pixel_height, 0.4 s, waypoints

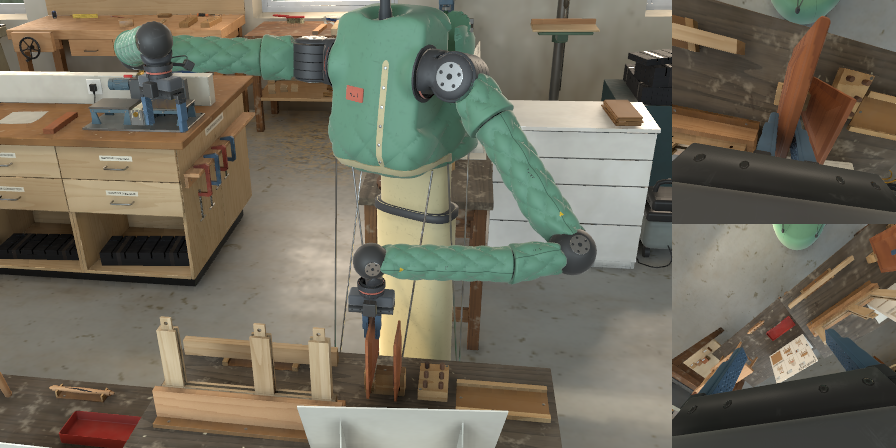R -450 556 1742, 0 100 0, 82 0 -57, 110. L 54 1053 1510, 0 100 0, 98 0 -18, 17. Base. Camera 1231, -2 44 90, 100 4 0

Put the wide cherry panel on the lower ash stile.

R166122675 L367304265500508500483 B500500500
